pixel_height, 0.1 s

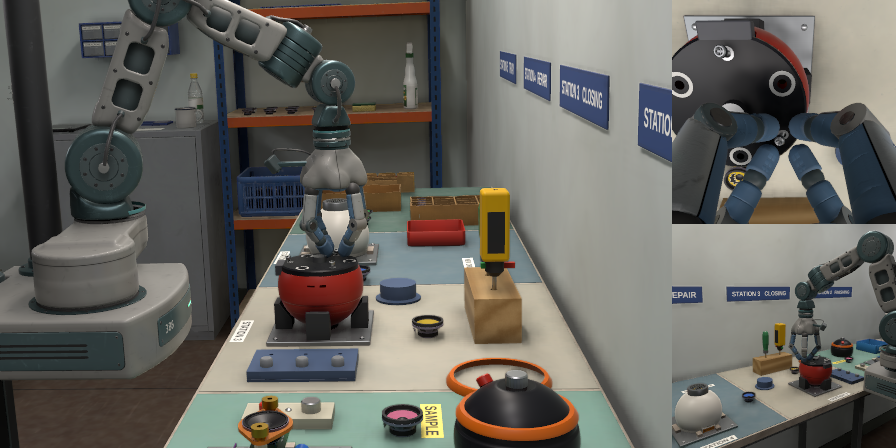R -13 337 1463, 0 100 0, 76 0 65, 19, tips 0 -19 157, 19 0 157, 0 19 157, -19 0 157. Base. Camera 467, -1 20 98, 100 4 0

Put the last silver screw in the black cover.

R335244131500500500492t500504500i495500500m500495500r504500500 B500500500
